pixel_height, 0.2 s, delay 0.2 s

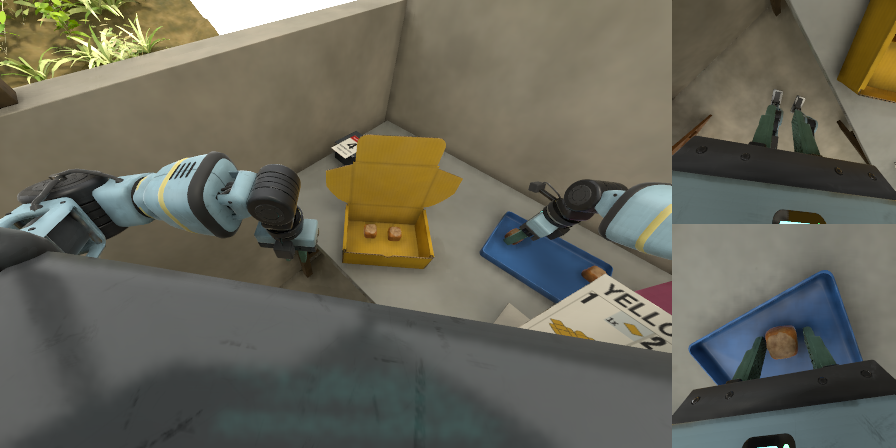R 532 567 343, -9 99 13, 85 1 53, 52. L -92 466 228, 0 100 0, 99 0 -10, 24. Base. Camera 589, 0 83 56, 100 0 0

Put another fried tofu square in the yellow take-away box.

R515235022500500500482 L295255123 B500500500
